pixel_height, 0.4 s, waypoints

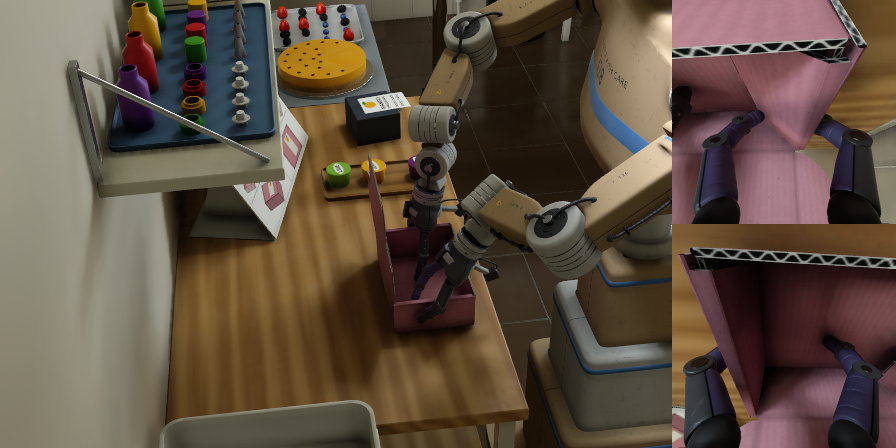R 88 1220 1547, -19 98 -3, 11 -1 -99, 86, tips 0 -48 146, 0 54 146. L 90 1194 1373, -56 82 -5, 9 0 -100, 46, tips 0 32 146, 0 -31 147. Base. Camera 1237, -3 59 81, 100 6 0

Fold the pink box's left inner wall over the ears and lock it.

R413260010505500500484t500499500i500489502 L420313029488492496456t500469488i500542481 B500500500
